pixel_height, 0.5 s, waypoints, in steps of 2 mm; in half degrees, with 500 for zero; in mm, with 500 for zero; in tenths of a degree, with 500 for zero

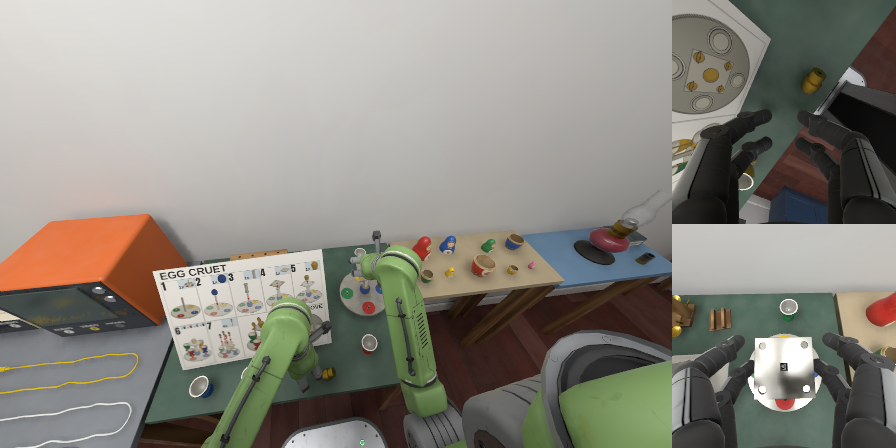R 101 569 418, -9 78 62, 99 0 14, 86, tips 18 -51 147, 18 51 147, -18 41 151, -18 -42 151. L -85 651 162, 0 100 0, 60 0 -80, 27, tips 18 22 146, 18 -22 146, -18 -22 146, -18 22 146. Base. Camera 1531, 0 69 72, 100 0 0

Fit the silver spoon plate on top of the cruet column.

R367263480500500500499t500500500i500500500m500493500r500508500 L301366440500502500501t500500500i500500500m500500500r500500500 B500500500
